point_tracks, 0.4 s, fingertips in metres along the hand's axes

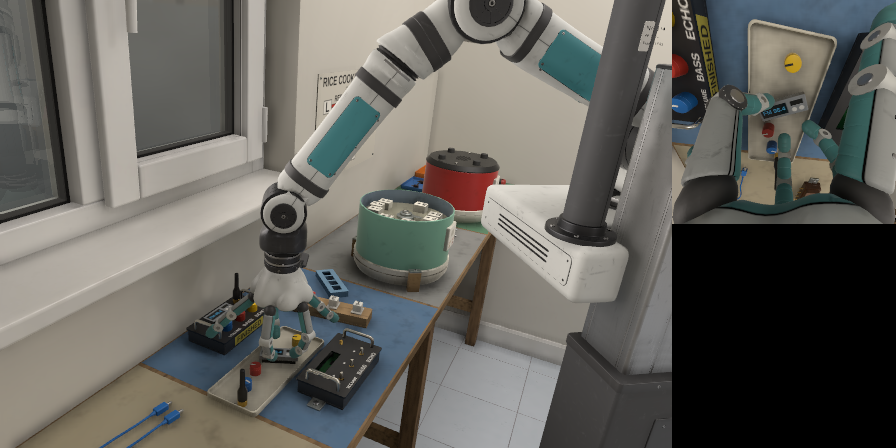R -98 207 908, -7 93 37, 32 37 -87, 48, tips 0 -32 146, 111 -36 130, 19 26 146, -18 26 146, -112 -36 129. Base. Camera 579, 7 -93 -37
0: (280.8, 280.6, 0.864)
1: (274.4, 330.6, 0.938)
2: (283.3, 353.0, 0.879)
3 thumb: (0.000, -0.032, 0.146)
4 index: (0.111, -0.036, 0.130)
5 middle: (0.019, 0.026, 0.146)
6 ring: (-0.018, 0.026, 0.146)
7 little: (-0.112, -0.036, 0.129)
base: (0.000, 0.000, 0.000)

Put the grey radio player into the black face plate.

0: (280.5, 291.7, 0.872)
1: (274.1, 341.0, 0.944)
2: (282.6, 362.6, 0.888)
3 thumb: (0.000, -0.030, 0.146)
4 index: (0.113, -0.037, 0.129)
5 middle: (0.017, 0.024, 0.146)
6 ring: (-0.017, 0.024, 0.146)
7 little: (-0.113, -0.036, 0.129)
